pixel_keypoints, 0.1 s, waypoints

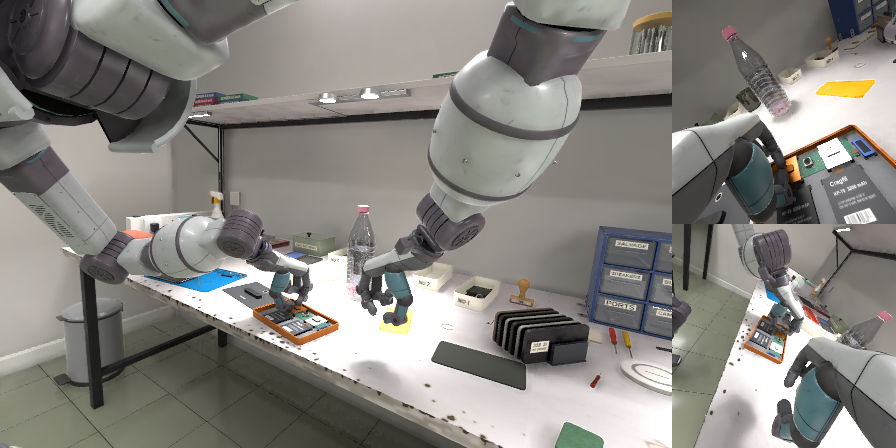R 90 188 658, -5 98 18, -56 -18 81, 10, tips 24 36 134, 26 80 136, 9 54 93. L -108 213 848, 5 97 24, -63 22 -75, 0, tips 23 -45 133, 27 -71 136, 9 -56 79. Base. Camera 362, 4 -99 -16

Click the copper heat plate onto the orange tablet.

R548552499550644496538633503t500500500i499499500m500500500 L452558500454625500460621500t501494497i501507496m500500500 B500500500
